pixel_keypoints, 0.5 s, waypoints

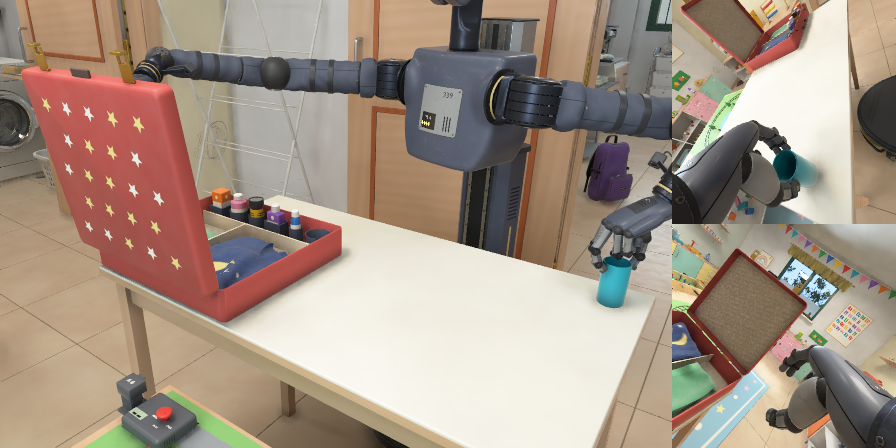R -481 -234 1270, -12 99 -11, -22 -13 -97, 57, tips 15 11 125, 23 82 125, 7 83 125, -10 41 66, -21 39 59. L 513 71 999, 0 92 39, 100 -1 2, 42, tips 15 -18 124, 24 -74 125, 6 -75 125, -10 -40 63, -21 -39 57. Base. Camera 533, 0 -92 -38

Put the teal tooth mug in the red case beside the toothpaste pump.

R302274500304357503283339497t500500500i500500500r500500500l500500500 L792457497791549496766550497t501491499i499504499m500505499r500500495l500499496 B500500500
